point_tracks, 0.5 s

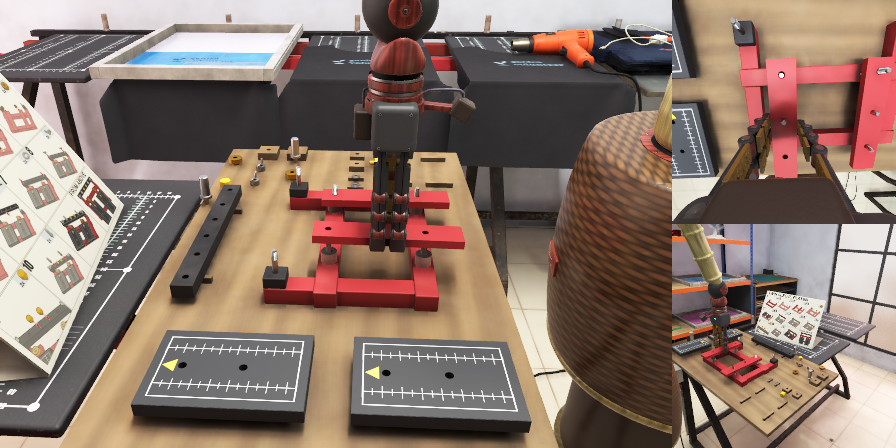R 68 4 729, 0 87 50, 6 -50 87, 39. Camera 461, -1 -87 -50
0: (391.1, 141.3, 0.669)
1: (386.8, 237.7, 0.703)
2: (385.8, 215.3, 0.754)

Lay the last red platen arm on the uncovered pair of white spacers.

0: (390.8, 157.8, 0.681)
1: (386.5, 255.2, 0.708)
2: (385.3, 226.5, 0.773)
